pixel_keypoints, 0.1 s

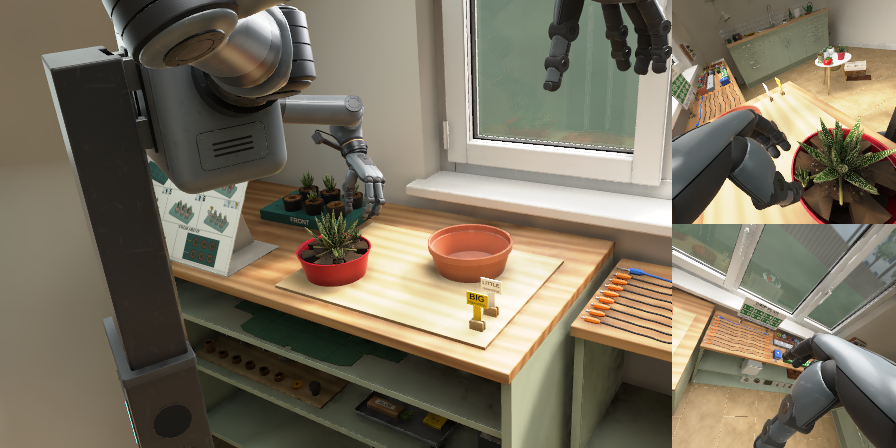R 287 -171 737, 11 91 39, 89 -26 37, 96, tips 17 -13 122, 29 106 123, 6 107 125, -18 107 121. L 53 -32 1563, -15 98 16, -68 -22 70, 44, tips 17 -16 123, 26 -77 125, 6 -77 124, -13 -40 66. Base. Camera 1520, -10 -92 -39

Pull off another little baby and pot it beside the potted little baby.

R761117500t500500500i500500500m500500500r500500500 L527417503512488501528495505t500496500i499505500m500504500r500500500 B500500500
